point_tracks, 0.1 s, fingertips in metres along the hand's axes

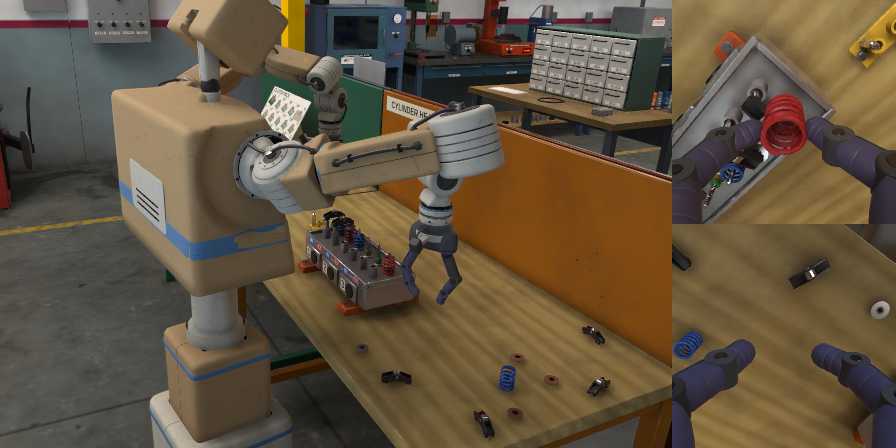R 174 130 1178, -3 93 37, -82 -24 52, 37, tips 0 -27 146, 0 26 146. L -20 -103 1691, -3 93 37, 33 -34 88, 25, tips 0 21 146, 0 -20 146. Base. Camera 750, 3 -93 -37
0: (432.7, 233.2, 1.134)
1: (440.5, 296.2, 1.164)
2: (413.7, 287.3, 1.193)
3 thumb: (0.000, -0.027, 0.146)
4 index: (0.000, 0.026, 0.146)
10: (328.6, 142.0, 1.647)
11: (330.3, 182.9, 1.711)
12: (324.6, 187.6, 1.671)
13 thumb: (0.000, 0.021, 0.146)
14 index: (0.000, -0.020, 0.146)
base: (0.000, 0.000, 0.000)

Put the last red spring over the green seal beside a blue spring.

0: (433.0, 233.4, 1.133)
1: (440.7, 296.4, 1.163)
2: (414.0, 287.5, 1.193)
4 index: (0.000, 0.025, 0.146)
10: (340.7, 141.5, 1.600)
11: (341.1, 184.4, 1.657)
12: (337.4, 187.6, 1.631)
13 thumb: (0.000, 0.013, 0.143)
14 index: (0.000, -0.007, 0.142)
